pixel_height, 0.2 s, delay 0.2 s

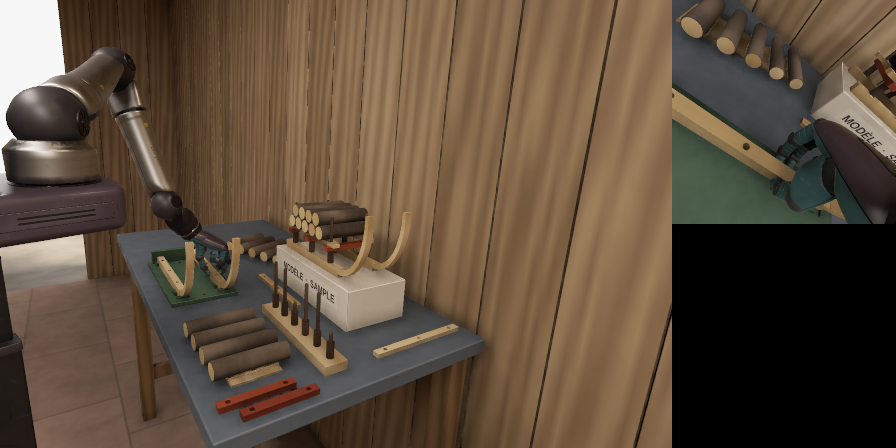R -332 432 1098, 1 100 1, 84 -1 55, 12, tips 14 32 124, 23 59 125, 6 60 125, -10 43 56, -22 41 51. Base. Camera 465, 1 24 97, 100 -4 0

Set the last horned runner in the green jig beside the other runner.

R213267046500500500488t503525490i498487495m500488494r500500500l500500500 B500500500
